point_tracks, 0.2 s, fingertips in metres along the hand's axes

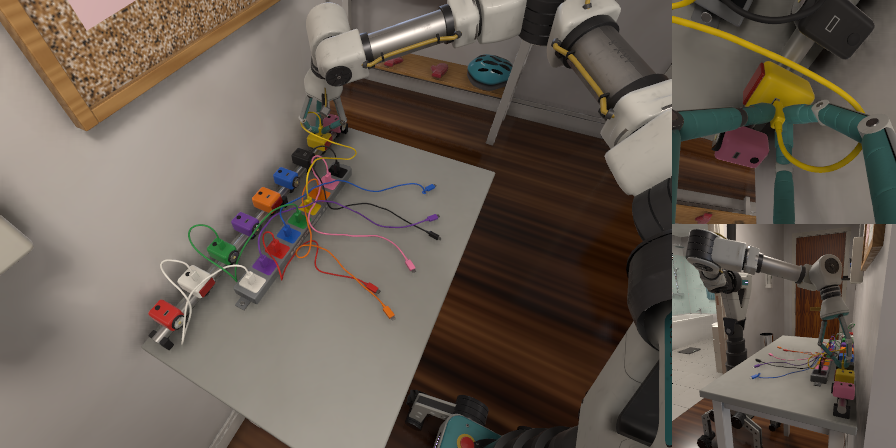R -45 -247 943, -11 36 93, -88 -47 7, 1, tips 0 -14 197, 5 1 199, -2 1 199. Base. Camera 681, -4 -62 -79
0: (321.1, 95.2, 0.832)
1: (321.2, 128.8, 0.942)
2: (313.9, 125.1, 0.944)
3 thumb: (0.000, -0.014, 0.197)
4 index: (0.005, 0.001, 0.199)
5 middle: (-0.002, 0.001, 0.199)
base: (0.000, 0.000, 0.000)

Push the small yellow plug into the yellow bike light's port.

0: (321.2, 96.0, 0.834)
1: (329.9, 133.8, 0.942)
2: (305.8, 121.6, 0.948)
3 thumb: (0.000, 0.012, 0.186)
4 index: (-0.035, -0.020, 0.174)
5 middle: (0.036, -0.021, 0.174)
